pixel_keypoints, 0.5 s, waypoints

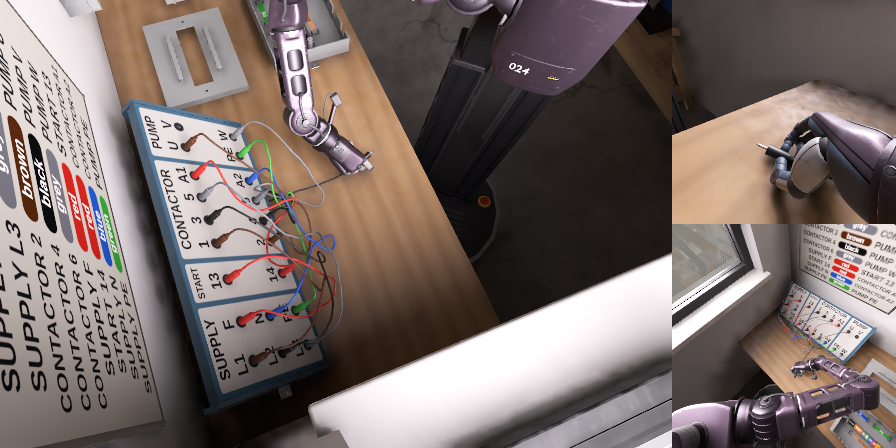R 65 -150 1073, 41 6 91, 62 72 -32, 1, tips 15 29 90, 16 48 92, 5 36 54, -8 34 49, -18 33 44. Base. Camera 958, 4 -34 -94

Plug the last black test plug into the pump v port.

R508348414520376427524381429t502513493i502487492m500501499r499502498l500502499
